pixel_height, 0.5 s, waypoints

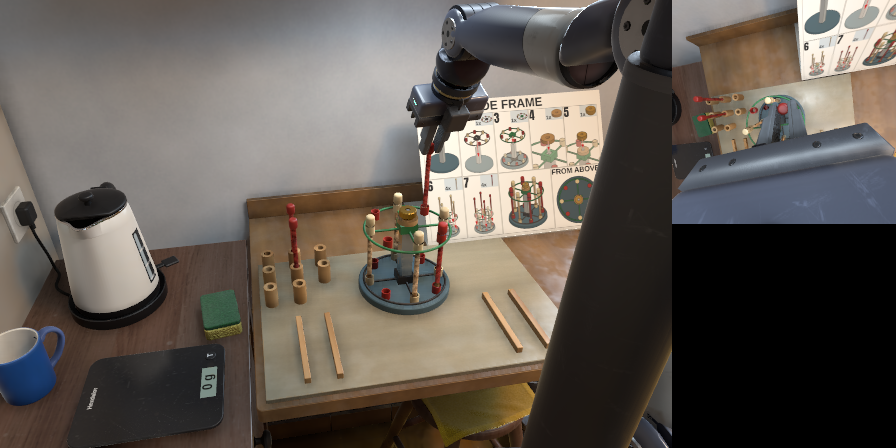R 155 351 810, -12 91 41, 96 0 28, 14. Base. Camera 623, -1 53 85, 100 2 0

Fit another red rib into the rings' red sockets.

R426190183500500500486
